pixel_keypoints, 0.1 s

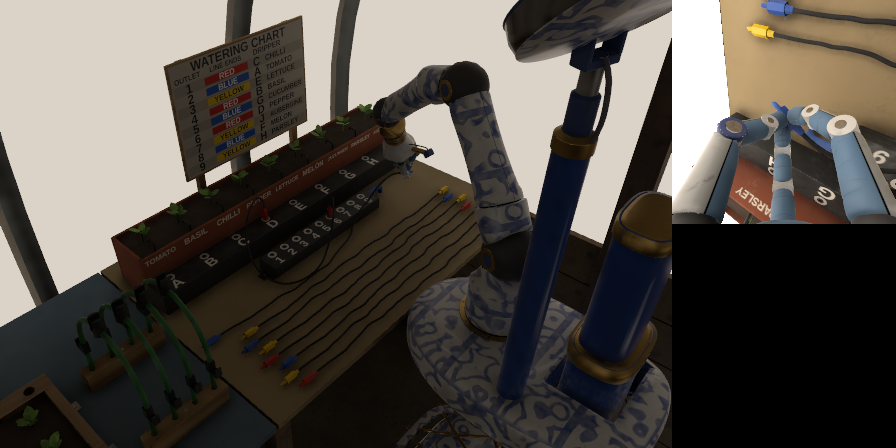R 195 -155 1710, 28 47 84, -83 56 -4, 3, tips 0 -5 144, 12 6 146, -10 4 146. Base. Camera 1037, -1 -79 -62

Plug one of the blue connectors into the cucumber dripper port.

R558366489562401493557404493t500508496i486495492m517492490 B500500500
